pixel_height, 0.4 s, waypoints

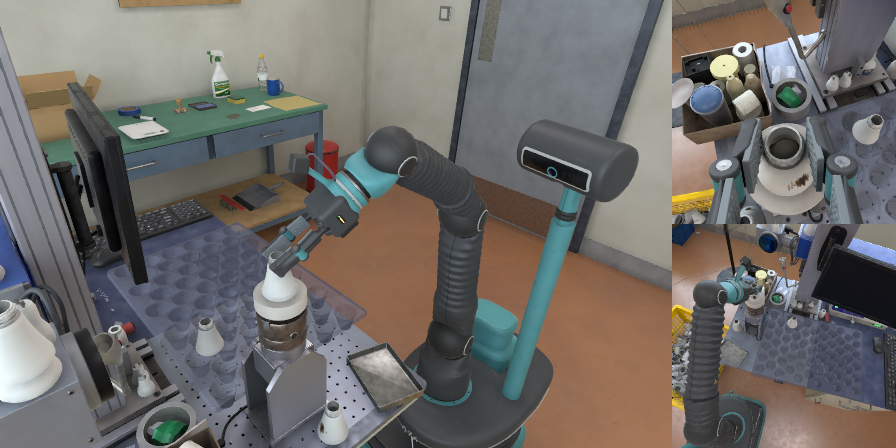R -84 375 549, -73 60 -33, -41 0 91, 31. Camera 716, 1 50 87, 100 -1 0

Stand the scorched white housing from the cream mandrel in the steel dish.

R281228388500500500490
